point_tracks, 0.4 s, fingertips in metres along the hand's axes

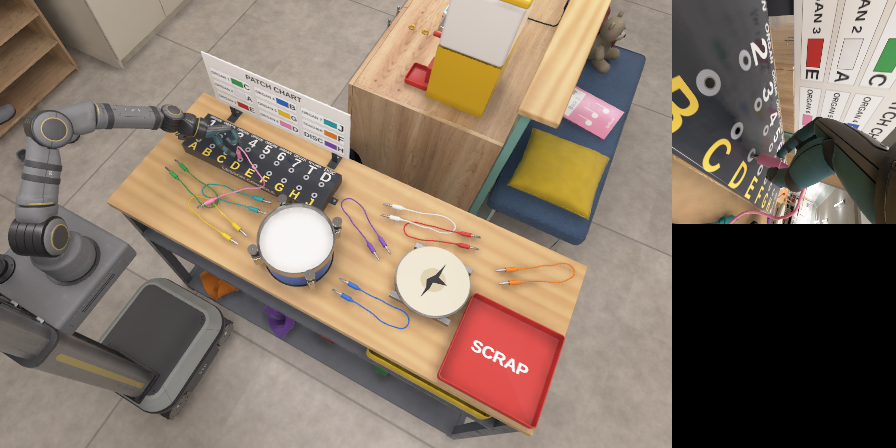R -311 -229 1430, 53 76 38, 70 -64 32, 9, tips 13 25 104, 13 54 105, 6 37 55. Base. Camera 1259, 0 -45 -89
0: (211.7, 117.4, 1.385)
1: (232.2, 152.6, 1.425)
2: (239.2, 147.2, 1.435)
3 thumb: (0.013, 0.025, 0.104)
4 index: (0.013, 0.054, 0.105)
5 middle: (0.006, 0.037, 0.055)
base: (0.000, 0.000, 0.000)

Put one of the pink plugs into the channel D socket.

0: (216.1, 115.7, 1.341)
1: (231.9, 151.0, 1.413)
2: (239.2, 145.4, 1.422)
5 middle: (0.005, 0.037, 0.060)
